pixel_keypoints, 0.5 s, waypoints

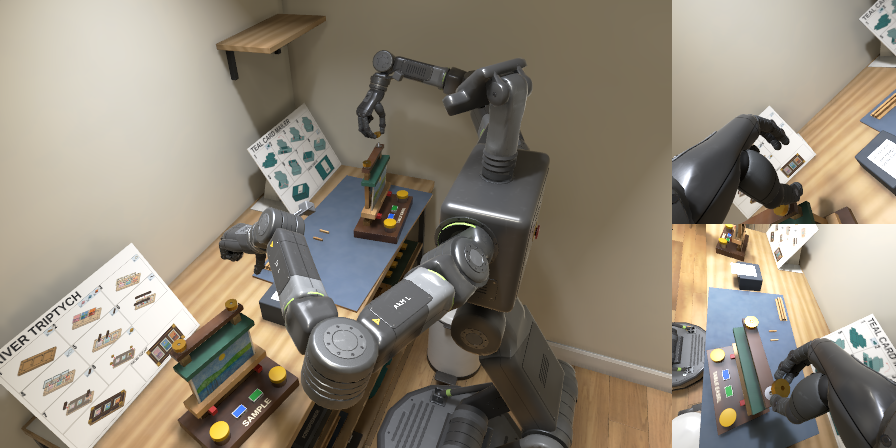R 135 -302 1584, 32 81 49, -86 46 -21, 20, tips 15 28 124, 23 61 125, 6 64 126, -10 43 56, -22 42 50. L -201 81 1064, -14 69 71, 77 53 -36, 55, tips 15 -12 124, 24 -82 125, 7 -82 125, -10 -40 66, -22 -39 60. Base. Camera 1860, -7 -80 -59

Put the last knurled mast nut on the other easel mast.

R530320507543368506536373508t500508498i500498499m500494498r500500500l501500500 L410498500423568499397538501t500500500i500500500m500499500r500500500l500500500 B500500500
